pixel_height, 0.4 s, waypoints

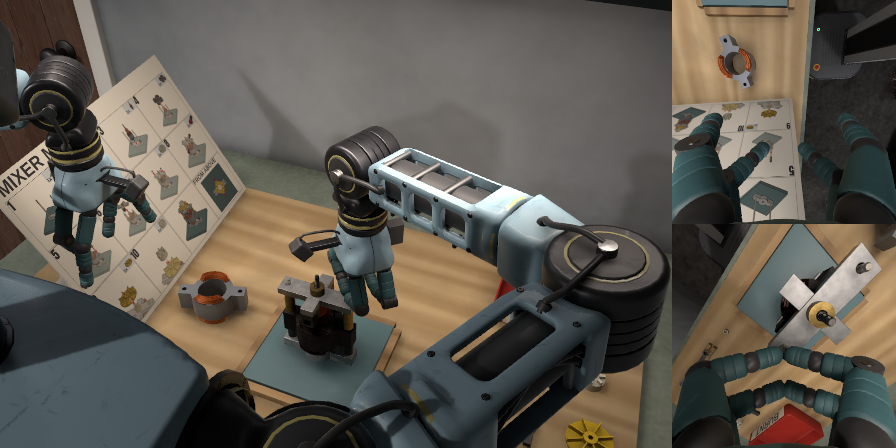R 24 635 609, 0 100 -1, -31 0 95, 0, tips 19 -8 109, 19 8 108, -19 6 107, -19 -5 107. L -314 569 655, 1 100 -1, -39 0 -92, 112, tips 19 64 132, 19 -71 129, -19 -24 131, -19 24 131. Base. Camera 780, -1 64 77, 100 1 0

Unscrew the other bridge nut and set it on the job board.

R359297144500473500499t500506495i500490492m500492494r500507495 L105242211t500500500i500500500m500500501r500500500 B500500500
